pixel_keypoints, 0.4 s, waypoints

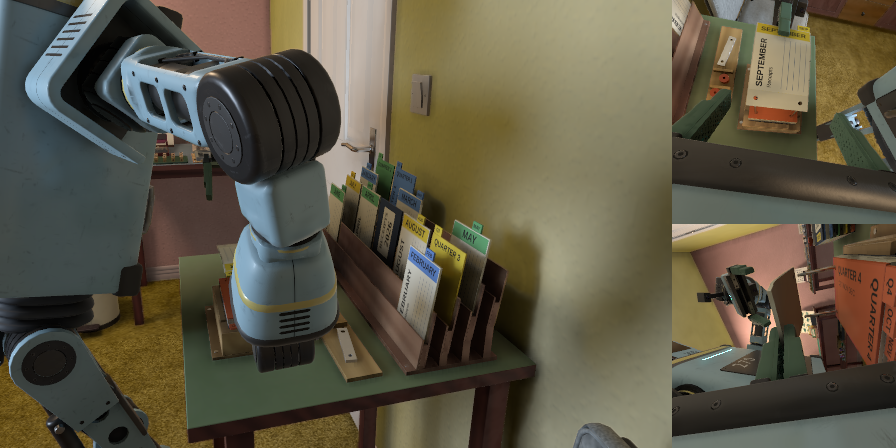R -126 67 818, -28 -37 88, -3 92 38, 3. L -178 -61 964, 14 86 -49, -98 4 -20, 110. Base. Camera 470, 2 -95 -31

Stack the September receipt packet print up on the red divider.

R433625509420561509421576507 L403376500371452500440449500 B500500500
